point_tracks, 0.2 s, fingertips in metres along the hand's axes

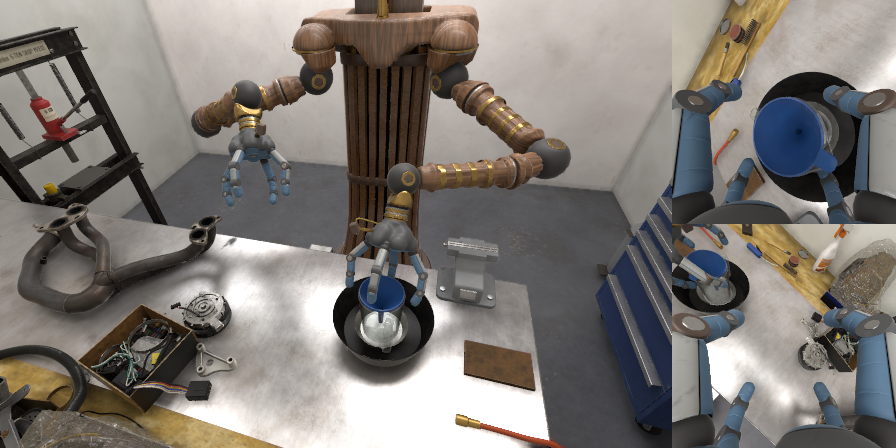R -213 -78 927, 12 99 -9, -94 14 31, 150, tips 0 -85 179, 85 0 179, 0 85 179, -84 0 179. L 115 166 866, -19 98 5, -91 -19 36, 150, tips 0 85 179, 89 0 179, 0 -85 179, -89 0 179. Camera 856, -7 -76 -64
0: (251.7, 151.3, 0.937)
1: (284.1, 188.8, 0.900)
2: (229.8, 199.4, 0.953)
3 thumb: (0.000, -0.085, 0.179)
4 index: (0.085, 0.000, 0.179)
5 middle: (0.000, 0.085, 0.179)
6 ring: (-0.084, 0.000, 0.179)
10: (389.7, 242.3, 0.860)
11: (349.2, 280.1, 0.896)
12: (413.9, 297.8, 0.836)
13 thumb: (0.000, 0.085, 0.179)
14 index: (0.089, 0.000, 0.179)
15 middle: (0.000, -0.085, 0.179)
16 ring: (-0.089, 0.000, 0.179)

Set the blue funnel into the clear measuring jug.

0: (251.7, 151.3, 0.938)
1: (284.1, 188.8, 0.901)
2: (229.7, 199.4, 0.954)
3 thumb: (0.000, -0.085, 0.178)
4 index: (0.085, 0.000, 0.178)
5 middle: (0.000, 0.085, 0.178)
6 ring: (-0.085, 0.000, 0.178)
10: (390.0, 240.8, 0.860)
11: (348.9, 278.6, 0.897)
12: (414.7, 296.4, 0.835)
13 thumb: (0.000, 0.087, 0.179)
14 index: (0.088, 0.000, 0.179)
15 middle: (0.001, -0.088, 0.179)
16 ring: (-0.088, 0.000, 0.179)
